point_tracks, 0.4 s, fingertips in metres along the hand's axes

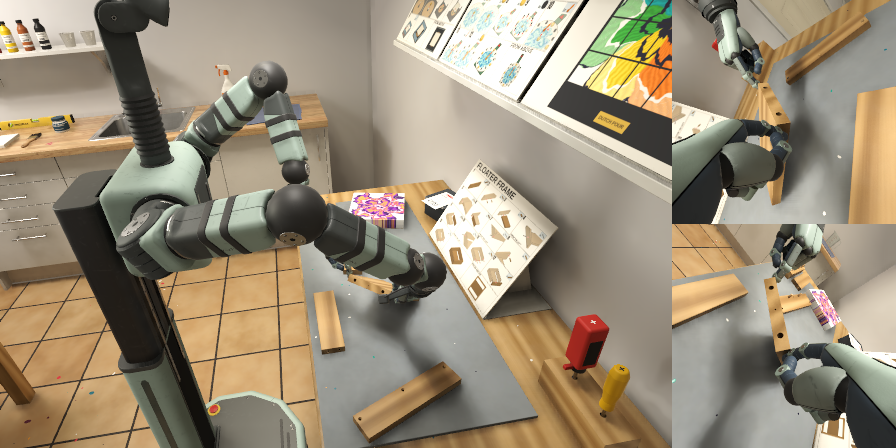R 157 191 949, 7 85 52, -13 -51 85, 0, tips 28 65 80, 23 90 102, 5 34 54, -8 32 50. L 1 115 1091, 4 84 54, -86 -24 45, 0, tips 27 -66 79, 24 -86 104, 5 -34 53, -9 -32 49. Base. Camera 816, -7 -85 -53
0: (404.9, 264.9, 0.886)
1: (405.5, 310.3, 0.940)
2: (403.1, 304.3, 0.957)
3 thumb: (0.028, 0.065, 0.080)
4 index: (0.023, 0.090, 0.102)
5 middle: (0.005, 0.034, 0.054)
6 ring: (-0.008, 0.032, 0.050)
10: (333.2, 228.6, 1.027)
11: (331.9, 265.9, 1.095)
12: (338.5, 268.1, 1.086)
13 thumb: (0.027, -0.066, 0.079)
14 index: (0.024, -0.086, 0.104)
15 middle: (0.005, -0.034, 0.053)
16 ring: (-0.009, -0.032, 0.049)
base: (0.000, 0.000, 0.000)

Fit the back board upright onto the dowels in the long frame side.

0: (409.4, 238.8, 0.878)
1: (409.3, 285.9, 0.932)
2: (406.6, 280.3, 0.949)
3 thumb: (0.028, 0.066, 0.080)
4 index: (0.031, 0.105, 0.095)
6 ring: (-0.008, 0.031, 0.050)
10: (338.8, 205.9, 1.013)
11: (337.6, 245.3, 1.081)
12: (344.3, 247.3, 1.072)
14 index: (0.027, -0.108, 0.093)
15 middle: (0.005, -0.033, 0.054)
16 ring: (-0.009, -0.032, 0.050)
